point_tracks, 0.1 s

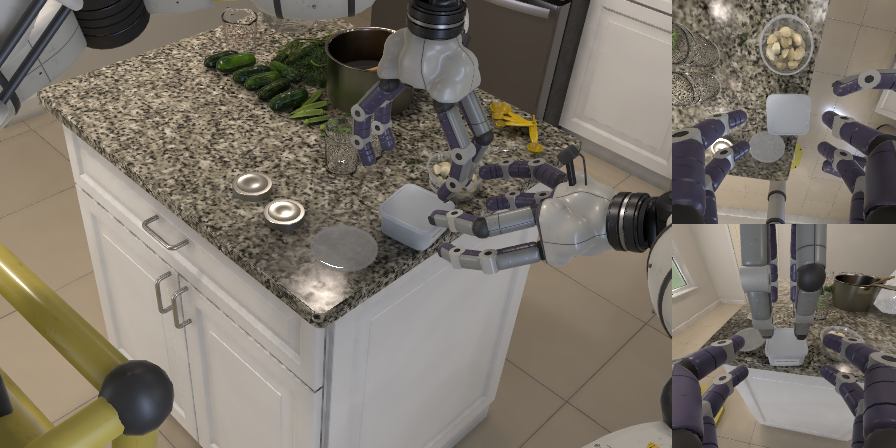R 219 -21 1263, -76 -7 65, 60 -49 64, 130, tips 29 -78 234, 29 78 234, -29 78 234, -29 -78 234. L 132 -100 1286, -5 78 63, 80 41 -44, 124, tips 29 75 235, 29 -75 235, -29 -74 235, -29 74 235. Camera 1783, 4 -77 -64
0: (539.7, 214.7, 1.185)
1: (447.3, 232.9, 1.215)
2: (492.5, 188.5, 1.310)
3: (0.029, -0.078, 0.234)
4: (0.029, 0.078, 0.234)
5: (-0.029, 0.078, 0.234)
6: (-0.029, -0.078, 0.234)
10: (423.8, 97.9, 1.211)
11: (453.2, 178.9, 1.254)
12: (379.0, 146.0, 1.318)
13: (0.029, 0.075, 0.235)
14: (0.029, -0.075, 0.235)
15: (-0.029, -0.074, 0.235)
16: (-0.029, 0.074, 0.235)

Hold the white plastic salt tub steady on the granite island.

0: (539.9, 214.6, 1.184)
1: (447.5, 233.0, 1.215)
2: (492.9, 188.4, 1.310)
10: (423.2, 97.4, 1.209)
11: (453.3, 178.1, 1.253)
12: (379.2, 145.4, 1.317)
14: (0.029, -0.074, 0.235)
16: (-0.029, 0.075, 0.235)
